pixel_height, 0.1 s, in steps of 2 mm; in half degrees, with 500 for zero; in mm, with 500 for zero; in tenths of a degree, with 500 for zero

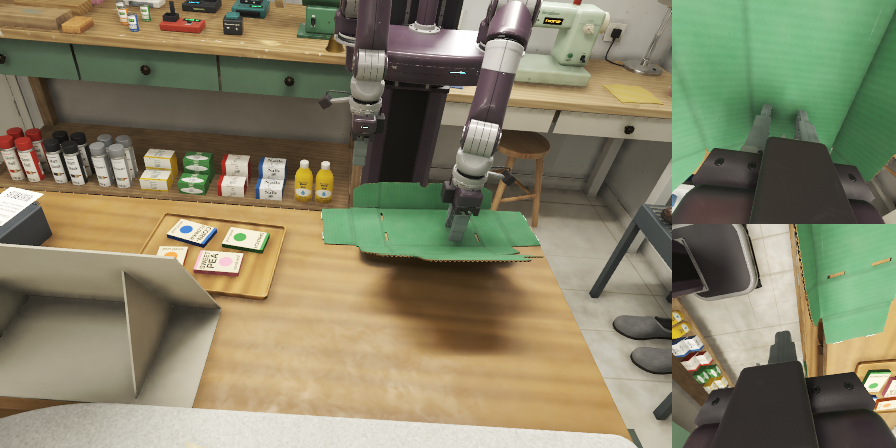R 93 562 953, 0 100 -1, -1 -1 -100, 0. L 307 638 807, 0 100 0, 2 0 100, 36. Base. Camera 1473, 4 62 78, 100 -7 0

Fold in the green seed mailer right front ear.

R358159455500500500500 L452230413500500500501 B500500500
